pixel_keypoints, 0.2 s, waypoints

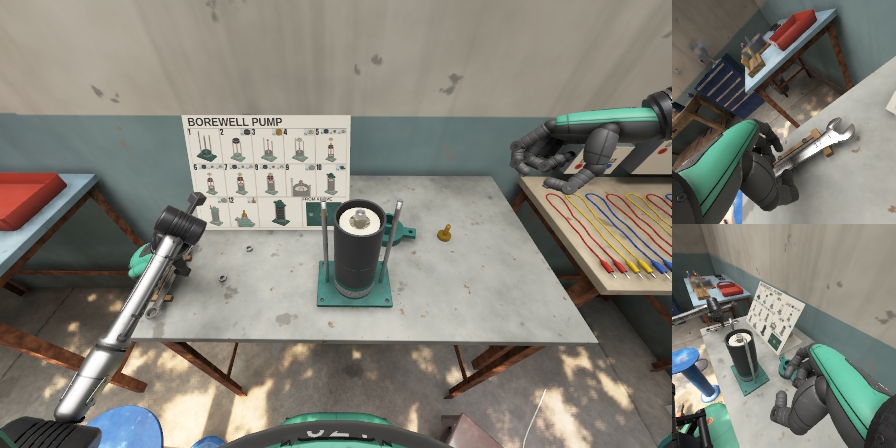R 290 -60 385, -45 79 41, -57 -61 55, 11, tips 18 28 106, 18 65 108, 7 43 74, -10 40 66, -22 40 59. L -389 119 606, -6 68 73, 100 6 3, 16, tips 17 -25 107, 17 -69 108, 6 -43 74, -10 -40 66, -21 -39 60. Base. Head 0 45. Camera 556, 0 -68 -74

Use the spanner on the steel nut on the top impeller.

R762321499702446502683432496t500500500m500500500r500501499l500500499 L315523515344572513332571514t500500500i500500500m500500500l499500499 B500500500 E500500
